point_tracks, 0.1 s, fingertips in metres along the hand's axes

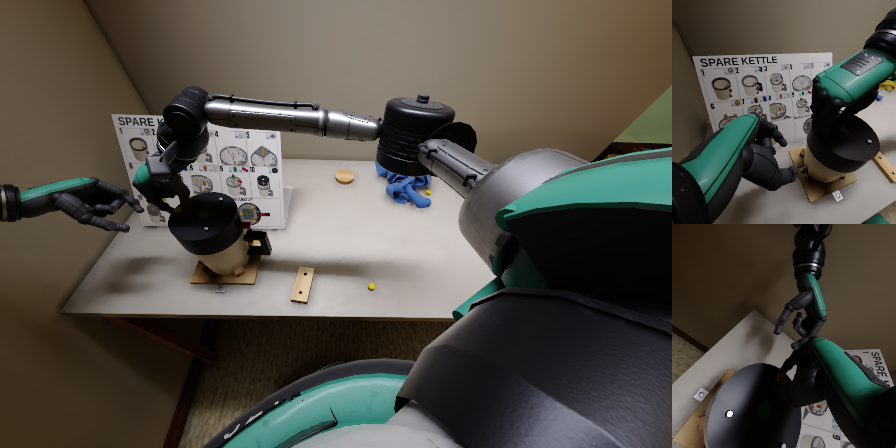R -326 -32 485, -4 63 78, -100 0 -5, 4, tips 15 34 124, 16 63 126, 6 44 67, -10 42 60, -22 40 54. L -421 -14 477, 62 52 59, -6 78 -63, 20, tips 15 -23 125, 15 -71 125, 6 -43 74, -10 -40 66, -21 -39 60. Base. Head -32 48. Camera 565, 3 -63 -78
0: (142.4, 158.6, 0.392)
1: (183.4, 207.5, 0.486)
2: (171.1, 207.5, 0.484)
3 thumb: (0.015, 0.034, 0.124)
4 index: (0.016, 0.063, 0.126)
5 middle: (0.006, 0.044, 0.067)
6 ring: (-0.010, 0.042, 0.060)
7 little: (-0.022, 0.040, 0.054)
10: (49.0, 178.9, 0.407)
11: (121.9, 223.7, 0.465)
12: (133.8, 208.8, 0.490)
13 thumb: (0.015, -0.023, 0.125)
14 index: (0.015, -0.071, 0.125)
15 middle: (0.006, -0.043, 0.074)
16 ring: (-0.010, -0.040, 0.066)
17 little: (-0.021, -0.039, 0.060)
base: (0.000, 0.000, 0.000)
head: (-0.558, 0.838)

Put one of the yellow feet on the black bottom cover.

0: (142.6, 158.9, 0.392)
1: (182.4, 207.6, 0.486)
2: (172.4, 207.7, 0.485)
3 thumb: (0.015, 0.037, 0.123)
4 index: (0.016, 0.060, 0.125)
7 little: (-0.021, 0.041, 0.053)
10: (49.1, 178.8, 0.407)
11: (122.0, 223.6, 0.465)
12: (133.8, 208.7, 0.490)
15 middle: (0.006, -0.044, 0.074)
16 ring: (-0.010, -0.040, 0.065)
17 little: (-0.022, -0.039, 0.060)
